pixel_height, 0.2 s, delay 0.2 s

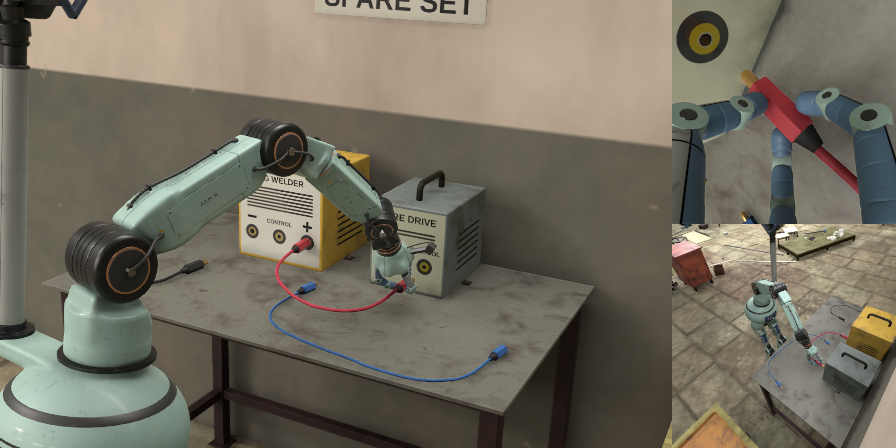R 175 784 1916, 28 81 52, -43 59 -68, 27, tips 0 -23 145, 19 8 146, -19 8 146. Camera 840, 1 32 95, 100 -2 0

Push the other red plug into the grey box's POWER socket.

R377268082518497508484t500507498i485494493m514494493
